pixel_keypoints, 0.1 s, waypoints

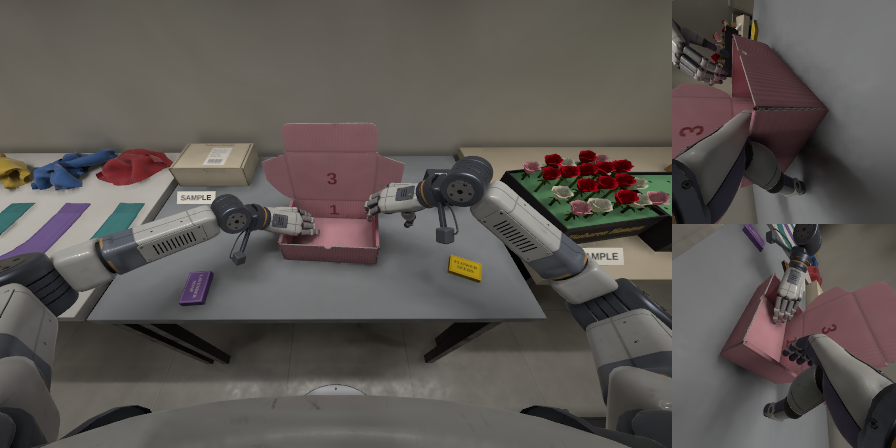R 138 -10 597, 5 39 92, -97 -22 14, 81, tips 15 -1 124, 21 95 125, 4 95 125, -12 95 122, -28 96 107. L -127 16 705, 4 8 100, -100 -9 4, 94, tips 15 3 125, 15 -118 117, 3 -95 126, -12 -95 121, -28 -93 108. Base. Head 0 50. Camera 562, 0 -65 -76

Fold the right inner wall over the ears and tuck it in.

R564458497577505487536485502t501499500i500500500r500500500l500501500 L446504512438506512476512509t500499500i499496498m501501500r500500500l500497499 B500499500 E499500
